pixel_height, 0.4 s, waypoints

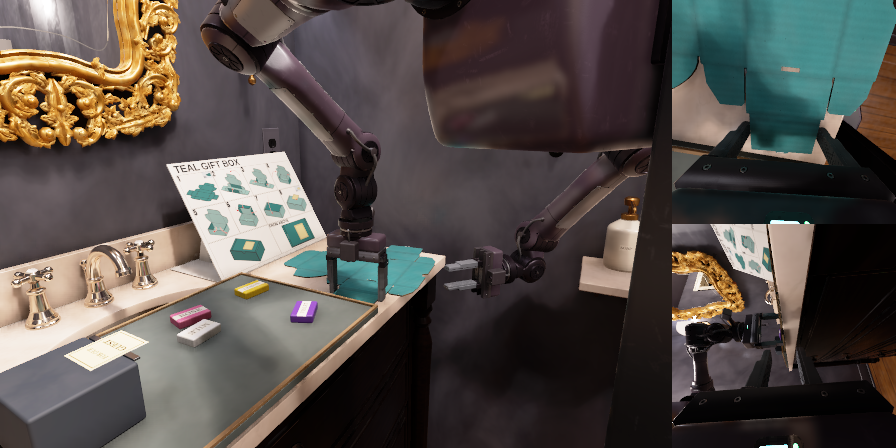R 252 343 849, -96 0 -30, 0 100 0, 35. L 34 332 761, 0 100 0, 90 0 -44, 96. Base. Camera 344, -1 24 97, 100 3 0

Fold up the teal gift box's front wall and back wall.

R443277001500500500500 L362291012500507500498 B500500500
